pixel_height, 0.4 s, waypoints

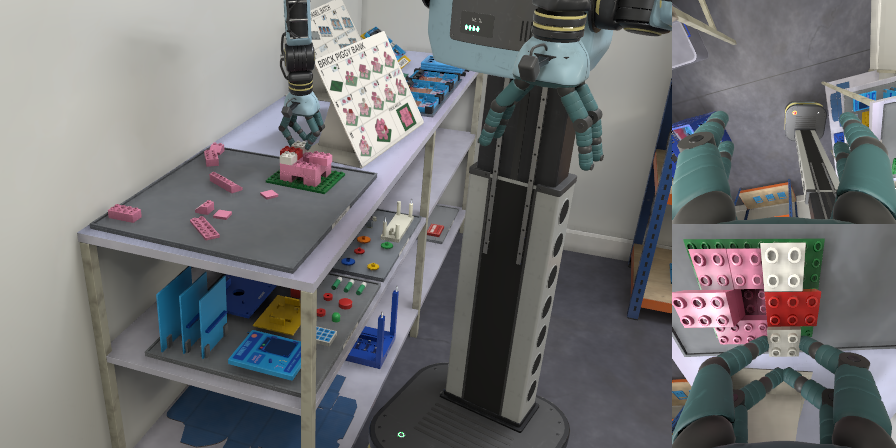R -69 640 1720, 4 99 12, -92 -1 39, 25, tips 19 -20 130, 19 21 131, -19 4 126, -19 -6 126. L 264 318 860, 0 100 0, -81 0 58, 112, tips 19 66 131, 19 -66 131, -19 -66 131, -19 66 131. Base. Camera 728, 1 45 89, 100 -2 0

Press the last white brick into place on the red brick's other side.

R302142081500500500485t500523491i500465482m500484489r500517490 L539142410 B500500500
